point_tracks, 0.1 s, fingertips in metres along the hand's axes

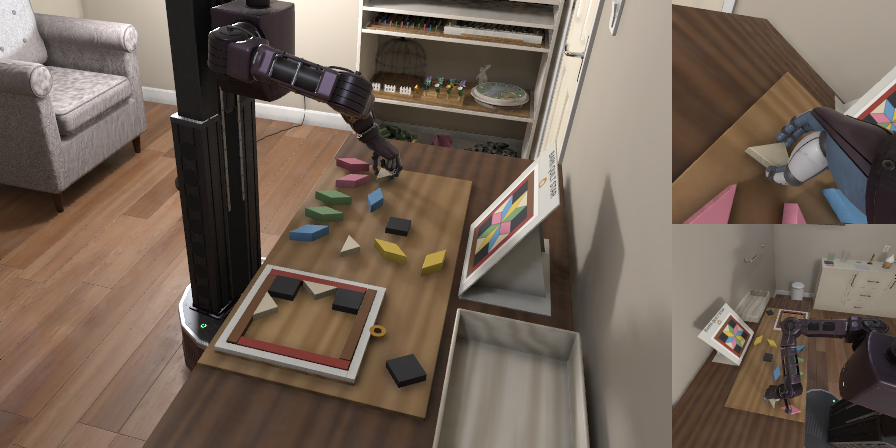R 140 -147 1714, -3 84 54, 96 17 -21, 34, tips 13 15 105, 20 63 106, 6 62 106, -8 34 55, -18 33 50. Base. Camera 824, 3 -84 -54
0: (387.8, 132.3, 1.649)
1: (375.1, 169.8, 1.720)
2: (393.9, 172.8, 1.708)
3 thumb: (0.013, 0.015, 0.105)
4 index: (0.020, 0.063, 0.106)
5 middle: (0.006, 0.062, 0.106)
6 ring: (-0.008, 0.034, 0.055)
7 little: (-0.018, 0.033, 0.050)
base: (0.000, 0.000, 0.000)

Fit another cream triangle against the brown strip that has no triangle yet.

0: (387.8, 132.9, 1.650)
1: (376.6, 170.6, 1.720)
2: (392.4, 173.1, 1.710)
3 thumb: (0.013, 0.020, 0.105)
4 index: (0.020, 0.057, 0.106)
5 middle: (0.006, 0.056, 0.106)
7 little: (-0.018, 0.033, 0.049)
